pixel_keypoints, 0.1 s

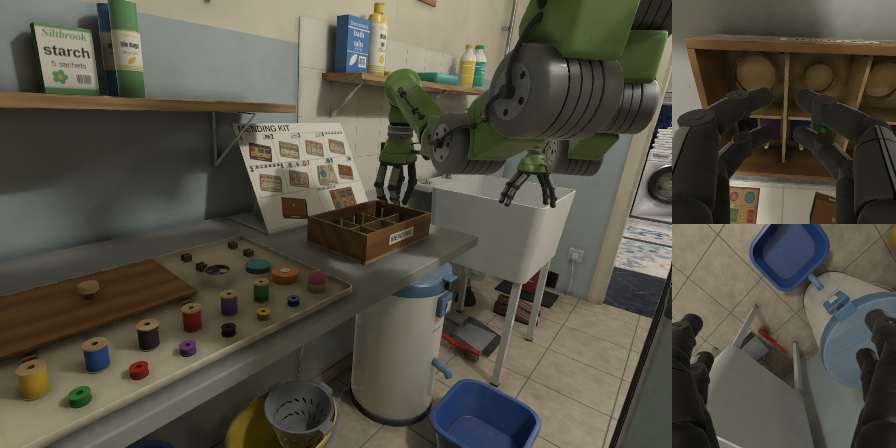R 603 -71 1195, -5 95 30, -100 -2 -9, 126, tips 18 -74 147, 18 74 147, -18 74 147, -18 -74 147. L 145 -61 936, -3 94 35, -67 24 -70, 17, tips 18 16 146, 18 -16 146, -18 -17 146, -18 17 146. Base. Camera 331, 5 -95 -31

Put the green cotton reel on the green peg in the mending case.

R697408500 L561386500554461502561458496t500500500i500501500m500500500r500500500 B500500500
